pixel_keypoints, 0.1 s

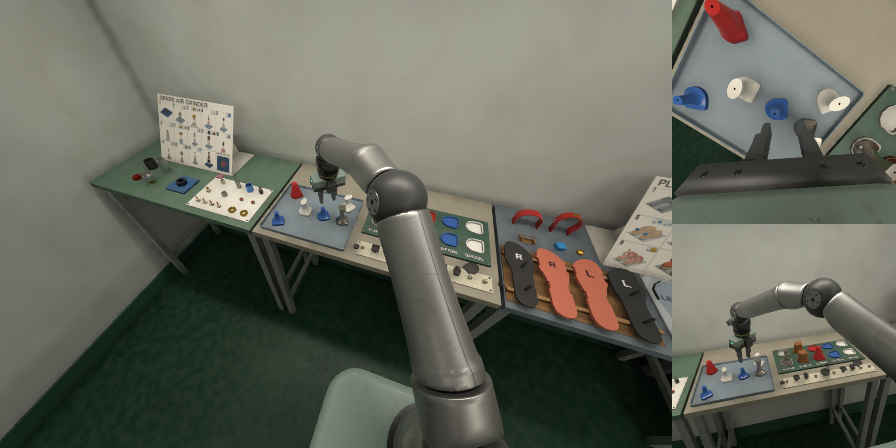R -31 -94 884, -4 56 82, 93 -27 23, 36. Base. Camera 706, 0 -66 -75

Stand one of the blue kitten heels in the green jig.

R486427510478464512493460508 B500500500
